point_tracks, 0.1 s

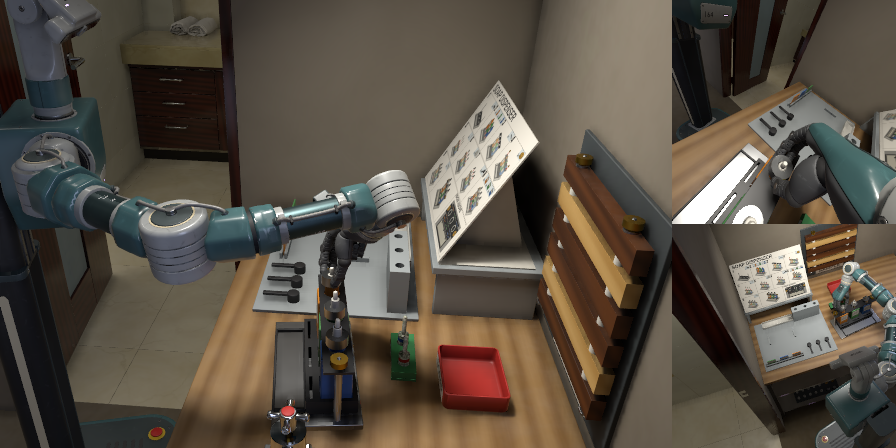R -7 90 1077, -26 89 37, -26 -43 86, 27, tips 15 27 124, 24 70 125, 5 70 125, -10 43 56, -22 42 51. Base. Camera 750, 2 -88 -47
0: (349.2, 213.2, 1.033)
1: (334.6, 280.7, 1.057)
2: (327.7, 267.3, 1.098)
3: (0.015, 0.027, 0.124)
4: (0.024, 0.070, 0.125)
5: (0.005, 0.070, 0.125)
6: (-0.010, 0.043, 0.056)
7: (-0.022, 0.042, 0.051)
base: (0.000, 0.000, 0.000)

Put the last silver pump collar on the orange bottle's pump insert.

0: (347.7, 215.3, 1.030)
1: (333.7, 279.9, 1.066)
2: (329.0, 270.1, 1.094)
3: (0.017, 0.050, 0.116)
4: (0.022, 0.058, 0.122)
5: (0.005, 0.058, 0.121)
6: (-0.011, 0.042, 0.056)
7: (-0.022, 0.042, 0.050)
